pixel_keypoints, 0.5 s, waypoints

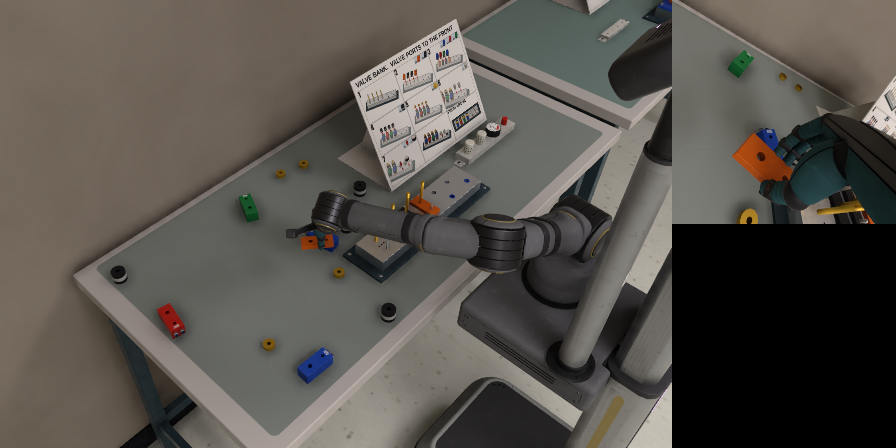R -34 34 1464, -1 70 71, -10 -71 70, 24, tips 13 21 104, 20 58 105, 5 58 104. Base. Camera 1173, 0 -70 -71

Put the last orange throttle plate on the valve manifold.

R543418491537487497545475487t502525491i499486496m500487495 B499500500
